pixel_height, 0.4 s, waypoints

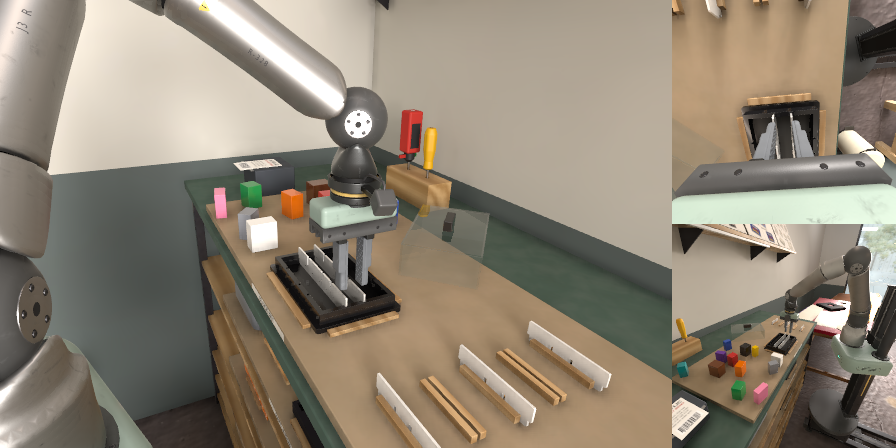R 27 318 557, 0 100 0, -90 0 -43, 22. Base. Camera 401, 1 39 92, 100 -1 0

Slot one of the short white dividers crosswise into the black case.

R385338082500500500500 B500500500
